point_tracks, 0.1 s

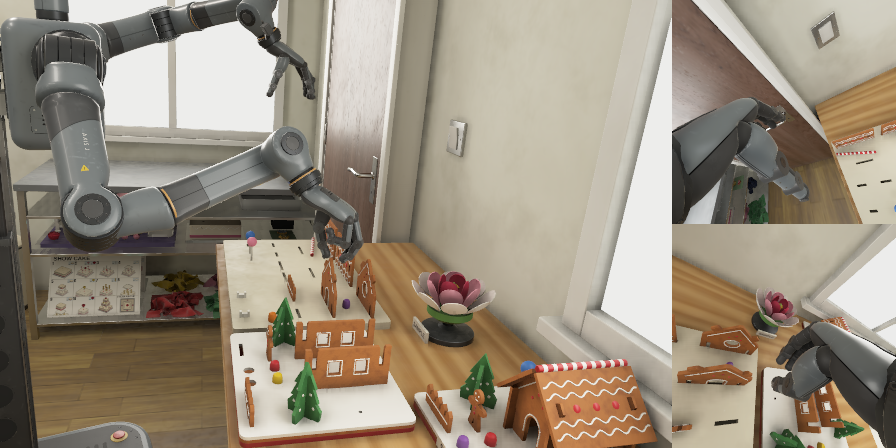R -1 55 1030, -6 96 28, 97 12 -20, 20, tips 17 29 123, 25 65 125, 6 65 124, -13 40 67. L -121 -351 1421, -8 95 29, -88 7 -47, 96, tips 17 13 122, 29 -106 123, 6 -107 125, -18 -107 121. Base. Camera 513, 8 -95 -29
0: (338.5, 191.3, 0.997)
1: (324.8, 250.2, 1.034)
2: (344.6, 252.8, 1.026)
3: (0.017, 0.029, 0.123)
4: (0.025, 0.065, 0.125)
5: (0.006, 0.065, 0.124)
6: (-0.013, 0.040, 0.067)
10: (292.2, 45.1, 1.387)
11: (269.5, 91.2, 1.394)
12: (309.4, 93.1, 1.448)
13: (0.017, 0.013, 0.122)
14: (0.029, -0.106, 0.123)
15: (0.006, -0.107, 0.125)
16: (-0.018, -0.107, 0.121)
base: (0.000, 0.000, 0.000)

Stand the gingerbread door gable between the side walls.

0: (337.4, 189.1, 1.020)
1: (323.8, 247.1, 1.056)
2: (343.5, 248.7, 1.054)
3: (0.017, 0.028, 0.123)
5: (0.006, 0.064, 0.124)
6: (-0.013, 0.040, 0.066)
10: (292.1, 45.1, 1.386)
11: (269.4, 91.2, 1.394)
12: (309.4, 93.1, 1.448)
